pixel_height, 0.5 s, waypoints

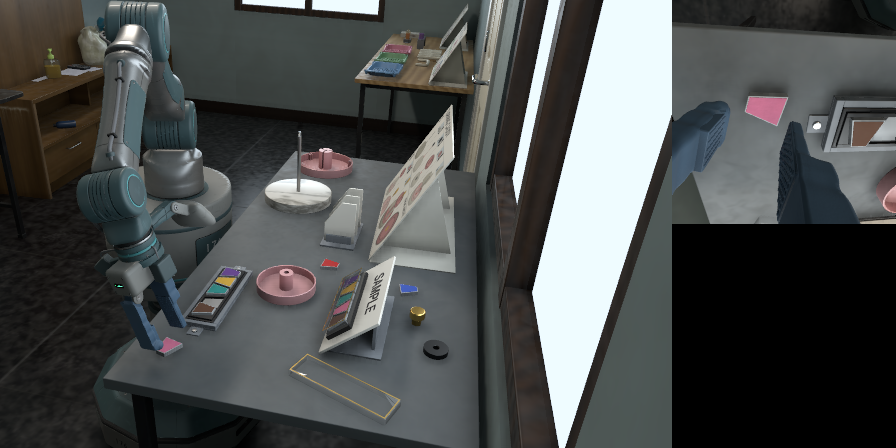R -243 600 796, 28 96 6, 41 -17 90, 46. Base. Camera 648, 2 45 89, 100 -5 0

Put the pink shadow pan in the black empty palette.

R177335020500500501500 B500500500
